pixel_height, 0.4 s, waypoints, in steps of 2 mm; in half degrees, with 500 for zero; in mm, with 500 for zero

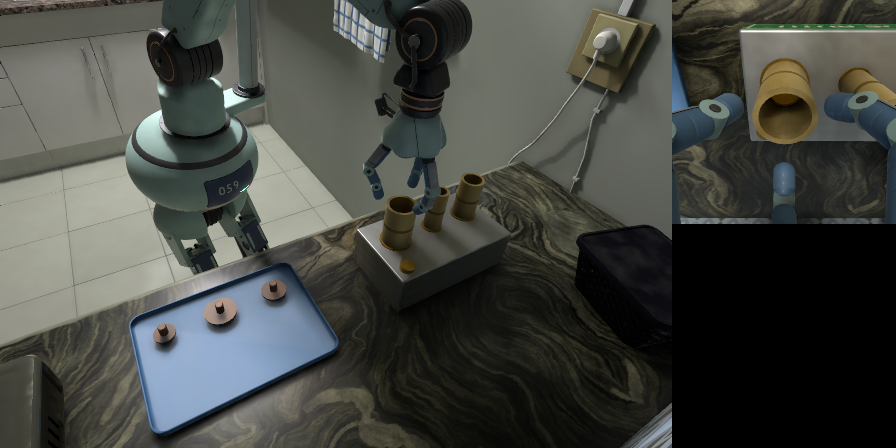R 125 404 535, -1 100 1, 100 1 -1, 64, tips 0 -40 146, 35 20 147, -34 20 146. Camera 1453, 2 67 75, 100 -3 0

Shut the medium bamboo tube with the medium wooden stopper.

R386189530500500500470t500516500i486493500m514492500
